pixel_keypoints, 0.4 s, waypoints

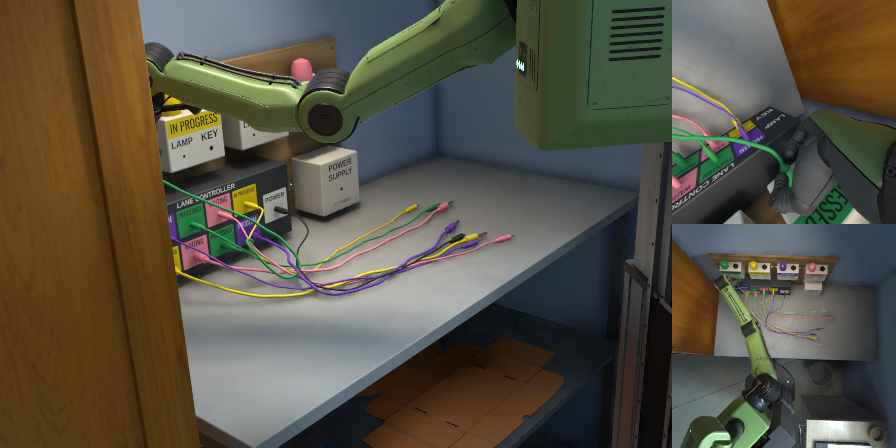R -329 -83 1408, -4 31 95, -48 83 -29, 13, tips 17 27 106, 18 67 108, 7 43 72, -10 41 66. Base. Camera 1455, -6 -93 -36

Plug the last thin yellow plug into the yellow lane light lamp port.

R281369461299408463289428463t500500500i499500500m500500501r500500500 B500500500
